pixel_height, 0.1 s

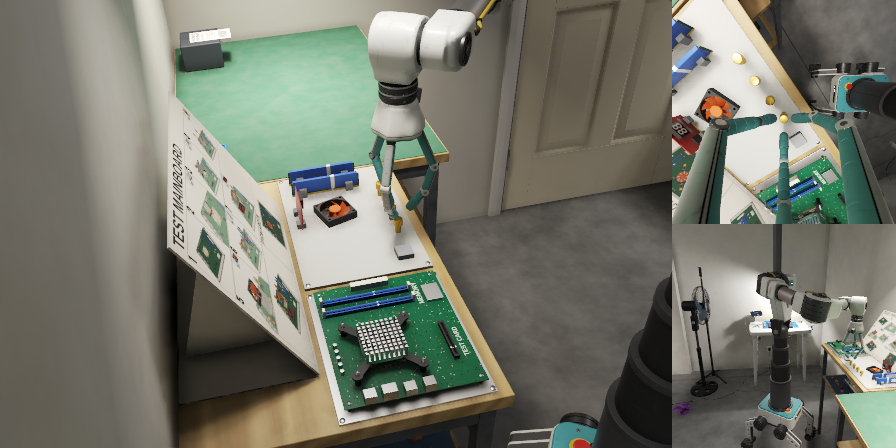R 71 626 879, 0 100 0, 59 0 -81, 26, tips 0 -19 200, 17 9 199, -17 10 199. Camera 681, -3 60 80, 100 6 0

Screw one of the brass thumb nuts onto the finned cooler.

R397207051500500500501t500500500i500500500m500500500
